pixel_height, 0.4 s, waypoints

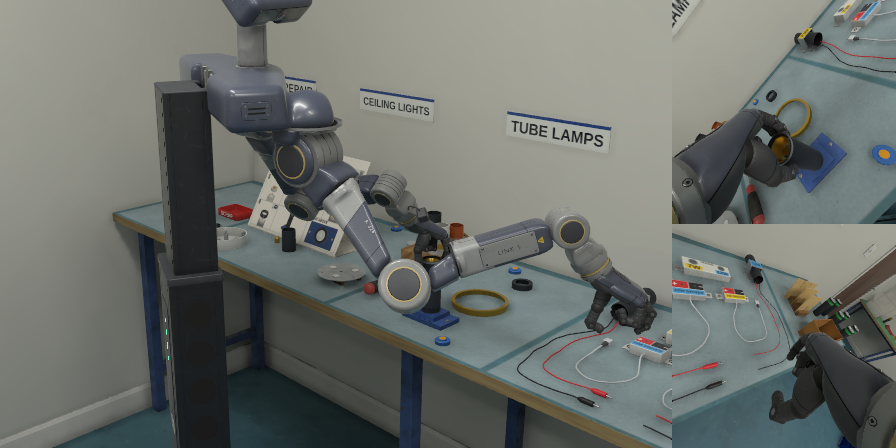R 514 665 1378, 0 100 0, 100 0 -8, 34, tips 15 13 111, 15 81 112, 7 43 74, -10 40 66, -21 39 59. L 226 719 1861, 0 100 2, -89 1 -46, 42, tips 15 -19 125, 24 -76 126, 6 -78 125, -10 -40 66, -21 -39 59. Base. Camera 858, 0 31 95, 100 0 0

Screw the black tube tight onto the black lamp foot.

R618332192500499500499t500500500i500500500m500500500r500500499l500500500 L430266137500552500483t502481496i499511498m500508498r500500496l501499495 B500500500
